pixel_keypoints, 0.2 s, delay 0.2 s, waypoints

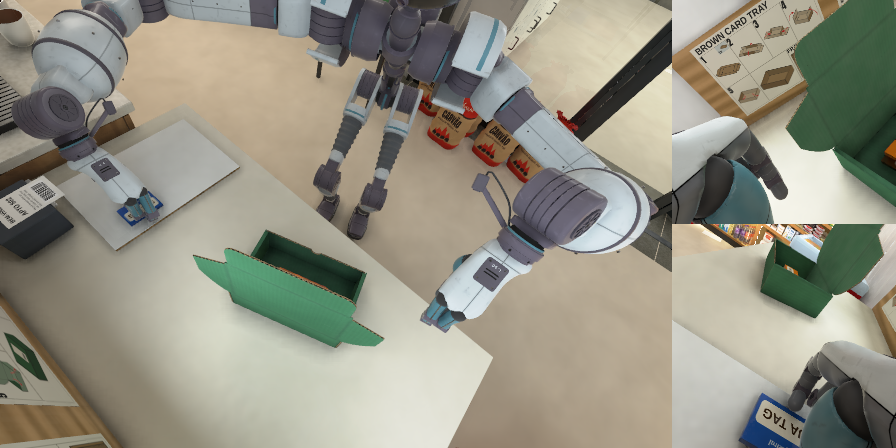R -471 -37 783, -16 49 85, 75 63 -22, 29, tips 24 24 135, 25 91 135, 9 55 85. L 180 145 586, -17 49 85, 60 -63 49, 19, tips 21 -31 153, 23 -86 155, 9 -54 93. Base. Camera 740, 16 -50 -85

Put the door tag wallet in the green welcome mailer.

R277411449294455454303468457t500504499i501497499m500500498 L633584503603606502593631502t500500500i500499500m500500499 B500500500
